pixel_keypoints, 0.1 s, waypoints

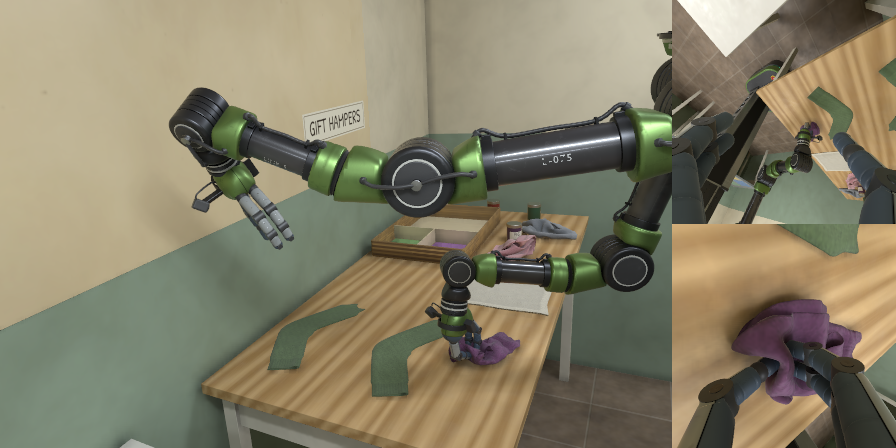R 321 305 1287, 41 70 58, 57 -69 44, 4, tips 0 -11 146, 12 9 147, -12 11 147. L -111 19 936, 54 81 23, -34 -4 94, 100, tips 0 59 145, 12 -58 147, -12 -58 147. Base. Camera 1500, -8 -95 -29

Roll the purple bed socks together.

R617643500630691501632683499t500523488i500481491m500480491 L397430500429512500445517500t500500500i500500500m500500500 B500499500
